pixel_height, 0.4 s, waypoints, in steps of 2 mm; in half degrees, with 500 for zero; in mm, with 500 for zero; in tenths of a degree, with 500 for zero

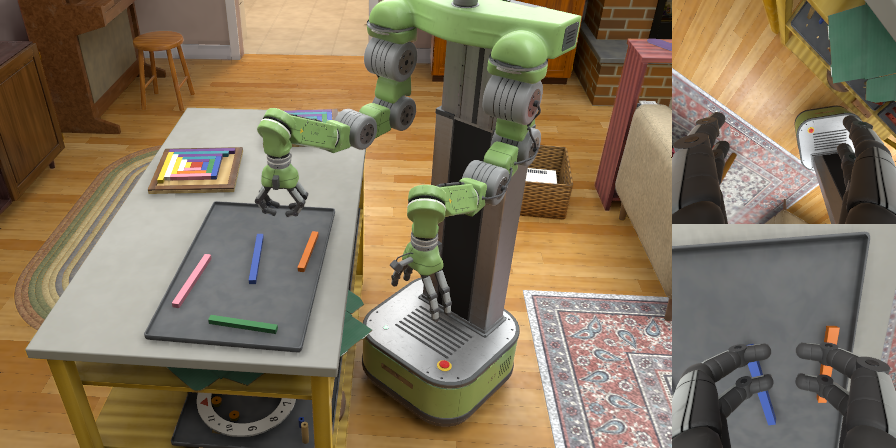R -158 962 1451, 0 100 1, 99 1 -17, 24, tips 18 -20 131, 18 20 131, -18 20 130, -18 -20 130. L 180 1015 1172, 0 100 -1, -55 1 83, 126, tips 18 74 147, 18 -74 147, -18 -74 147, -18 74 147. Base. Camera 1848, -1 57 82, 100 2 0

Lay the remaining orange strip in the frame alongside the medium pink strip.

R307228441499504499500t500500500i500500500m500500500r500500500 L419294416 B500500500
